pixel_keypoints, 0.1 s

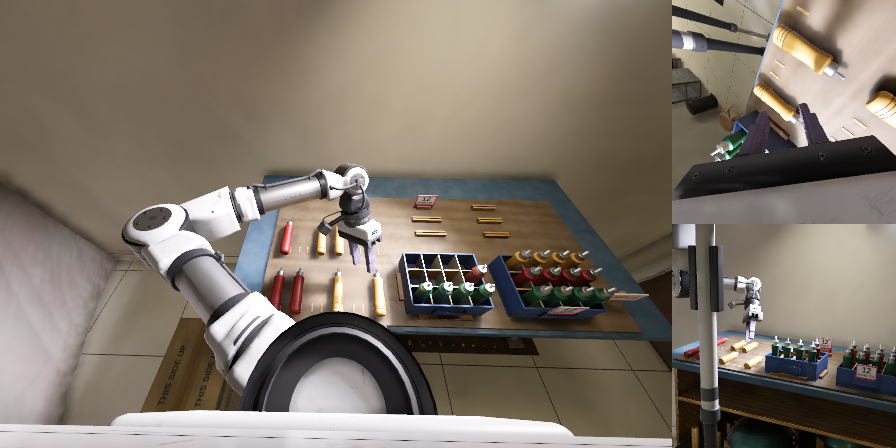R 71 102 610, 17 90 39, -61 -22 76, 42. Base. Camera 1451, 0 -61 -79

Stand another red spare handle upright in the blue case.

R501498518515565520495557498 B500500500
